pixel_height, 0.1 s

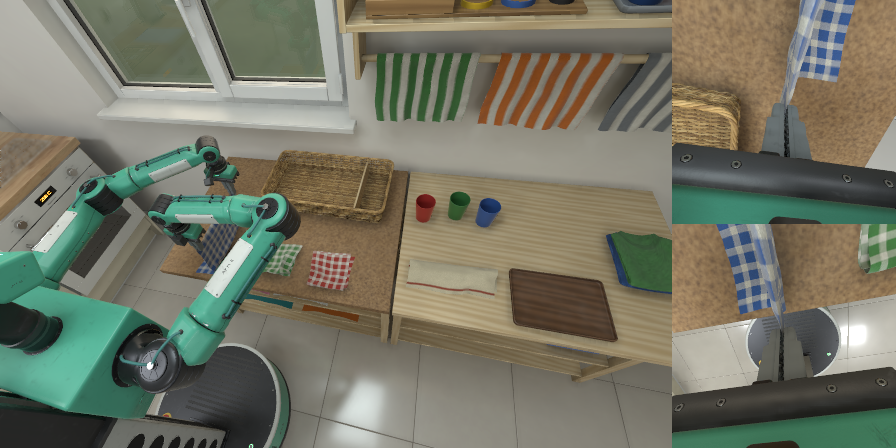R -572 856 566, 0 100 1, 97 0 -23, 2. L -507 858 820, 0 100 0, -97 0 24, 2. Base. Camera 1038, -9 80 59, 99 11 0

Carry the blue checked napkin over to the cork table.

R204249165500500500501 L236193164500500500501 B500500500
